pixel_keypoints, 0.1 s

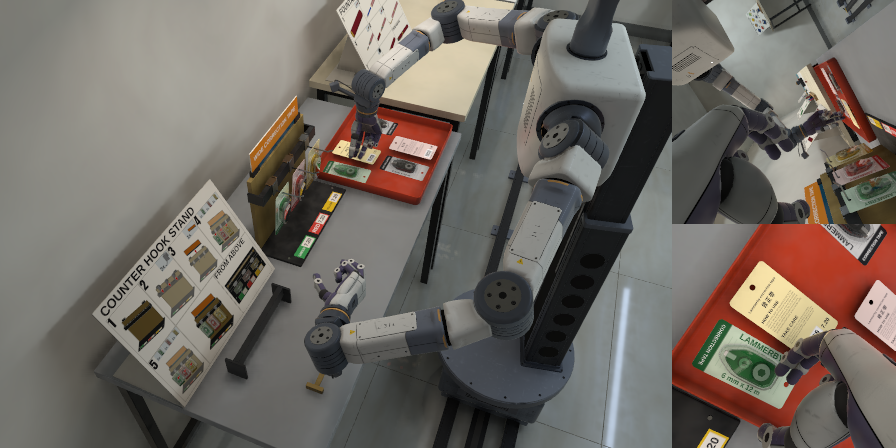R 56 -207 1717, -27 94 21, 33 -11 94, 48, tips 15 15 124, 24 79 125, 6 78 125, -10 40 66, -21 39 60. L -9 104 1239, -45 -51 74, -89 33 -32, 49, tips 15 -15 124, 24 -79 125, 6 -80 125, -10 -40 66, -22 -39 60. Base. Camera 1182, 0 -69 -72

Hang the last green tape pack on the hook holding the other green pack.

R526342487513405506518391507t500500500i500500500m500500500r500500500l501500500 L521623500479581499510562501t500500500r500500500l500500500 B500500500
